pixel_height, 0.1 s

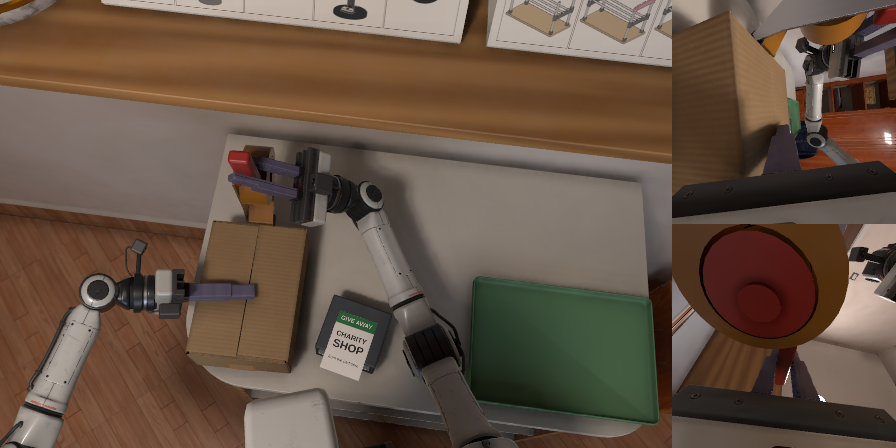R -154 901 470, -82 -58 -4, -8 17 -98, 22. L -157 1112 323, 96 28 9, 28 -96 2, 0. Base. Camera 1239, 1 92 38, 100 -1 0

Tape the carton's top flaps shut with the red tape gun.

R235166353497499501478 L247291120499499502500 B500500500
